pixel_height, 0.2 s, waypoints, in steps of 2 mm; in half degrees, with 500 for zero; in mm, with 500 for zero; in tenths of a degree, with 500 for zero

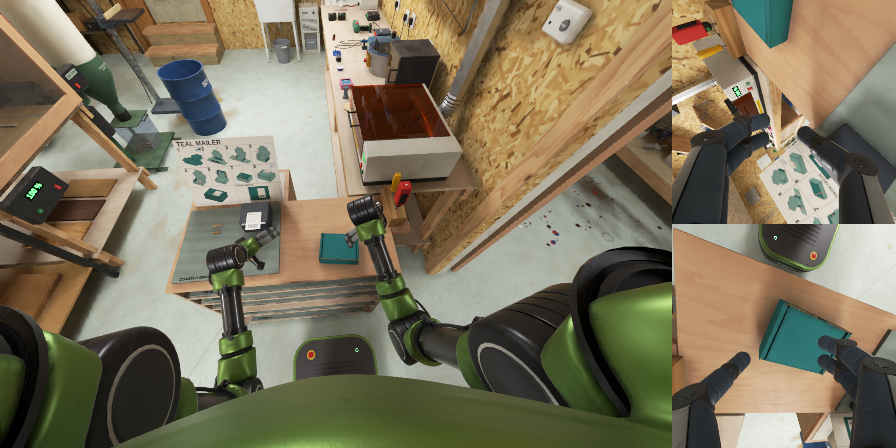R 91 740 392, -21 98 1, -87 -18 -46, 74, tips 0 -46 145, 12 45 147, -12 45 146. L -238 728 404, 49 46 74, -66 75 -2, 30, tips 0 23 145, 12 -23 147, -12 -23 146. Base. Camera 1761, 0 85 53, 100 0 0

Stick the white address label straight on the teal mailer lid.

R359238510500500500501t500500500i500500500m500500500 L262232518491464483492t500495499i500505499m500505499
